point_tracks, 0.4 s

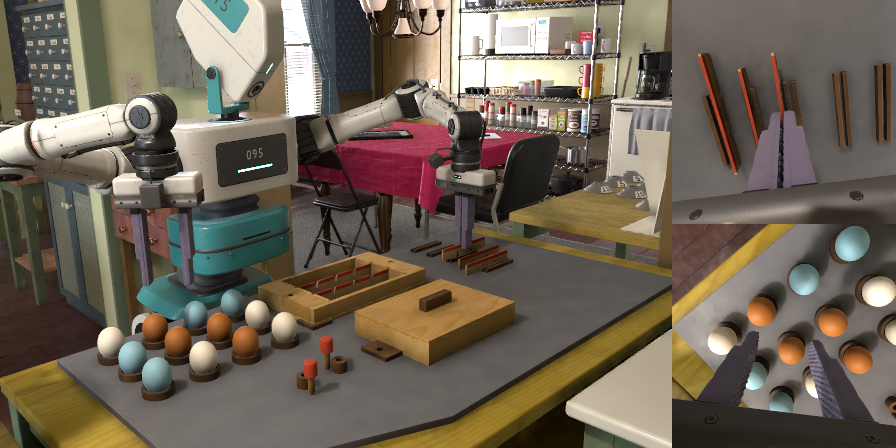R -270 84 1084, 3 96 26, 100 -2 -6, 55. L 285 41 1499, 4 96 26, -64 -18 74, 2. Base. Camera 494, -3 -96 -26
0: (159.6, 202.6, 1.052)
1: (144.2, 275.5, 1.086)
2: (190.3, 274.8, 1.082)
10: (464.1, 188.5, 1.467)
11: (459.5, 240.3, 1.507)
12: (467.2, 242.3, 1.490)
base: (0.000, 0.000, 0.000)

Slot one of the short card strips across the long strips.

0: (159.6, 202.6, 1.053)
1: (144.2, 275.5, 1.086)
2: (190.3, 274.8, 1.082)
10: (452.8, 172.2, 1.439)
11: (450.2, 225.3, 1.479)
12: (455.6, 227.3, 1.461)
